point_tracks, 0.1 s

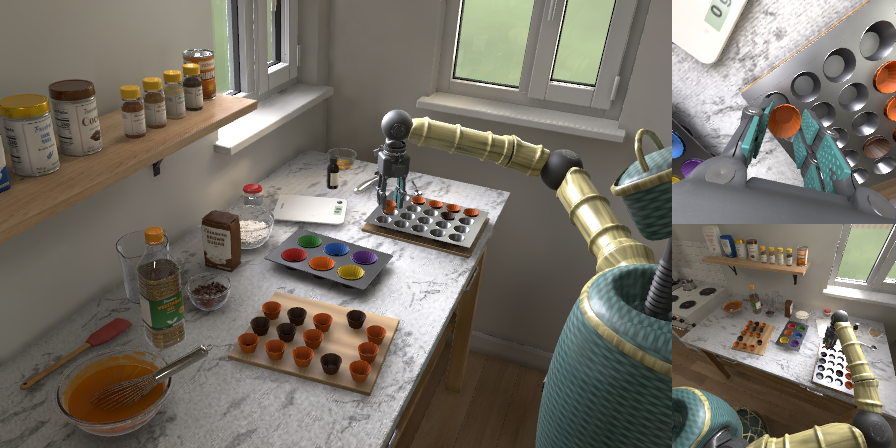R 159 -70 1840, -4 88 47, 96 -9 25, 38. Base. Camera 913, 4 -88 -48
0: (392.7, 161.5, 1.784)
1: (379.8, 200.1, 1.833)
2: (398.4, 198.6, 1.848)
base: (0.000, 0.000, 0.000)

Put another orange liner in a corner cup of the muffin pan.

0: (399.0, 153.8, 1.836)
1: (386.5, 191.3, 1.887)
2: (404.2, 189.9, 1.901)
